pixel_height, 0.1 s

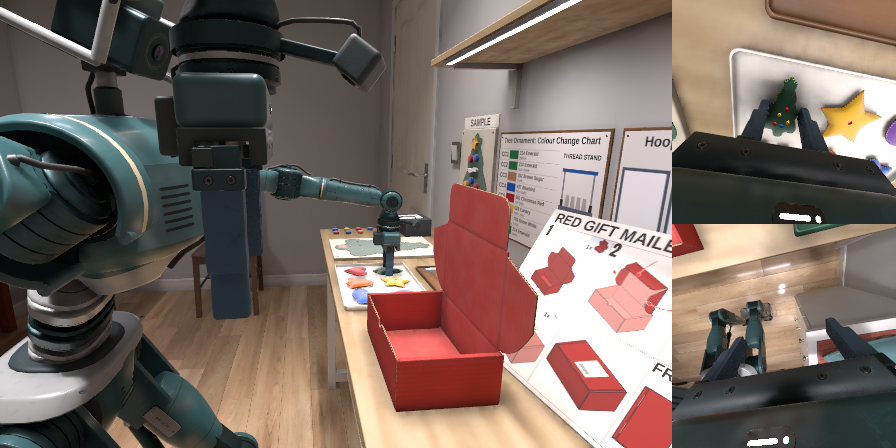R -68 87 261, 0 100 0, 13 0 -99, 110. L 153 379 1081, -1 100 1, 4 1 -100, 41. Base. Camera 398, 0 22 98, 100 1 0

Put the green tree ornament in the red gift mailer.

L387268019500500500491 B500500500
